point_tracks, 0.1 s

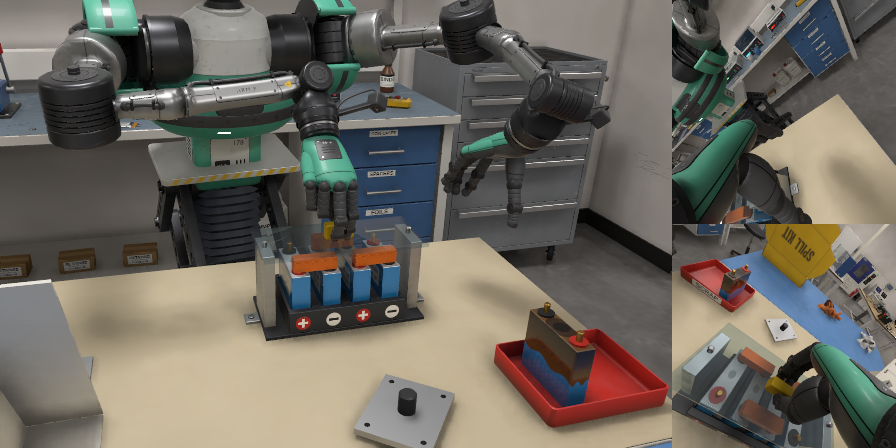R 4 7 915, -1 92 39, 28 37 -89, 10, tips 14 34 124, 23 59 125, 5 59 125, -10 42 56, -22 41 51. L 235 -31 960, -13 91 40, 41 42 -81, 96, tips 15 18 120, 21 -108 123, 4 -113 122, -13 -113 118, -27 -105 101. Base. Camera 510, 2 -92 -40
0: (339.0, 150.0, 0.869)
1: (335.2, 223.8, 0.929)
2: (340.8, 231.3, 0.902)
3: (0.014, 0.034, 0.124)
4: (0.023, 0.059, 0.125)
5: (0.005, 0.059, 0.125)
6: (-0.010, 0.042, 0.056)
7: (-0.022, 0.041, 0.051)
10: (503.3, 129.8, 0.912)
11: (508.3, 218.8, 0.913)
12: (463.2, 189.8, 1.007)
13: (0.015, 0.018, 0.120)
14: (0.021, -0.108, 0.123)
15: (0.004, -0.113, 0.122)
16: (-0.013, -0.113, 0.118)
17: (-0.027, -0.105, 0.101)
base: (0.000, 0.000, 0.000)

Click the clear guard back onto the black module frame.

0: (339.7, 149.6, 0.868)
1: (336.1, 224.6, 0.924)
2: (339.8, 229.7, 0.906)
3: (0.018, 0.061, 0.112)
4: (0.021, 0.044, 0.120)
5: (0.005, 0.046, 0.118)
7: (-0.021, 0.042, 0.051)
10: (504.3, 130.0, 0.910)
11: (509.2, 219.2, 0.912)
12: (463.9, 190.0, 1.006)
13: (0.015, 0.019, 0.119)
14: (0.021, -0.112, 0.121)
16: (-0.013, -0.114, 0.118)
17: (-0.028, -0.108, 0.099)
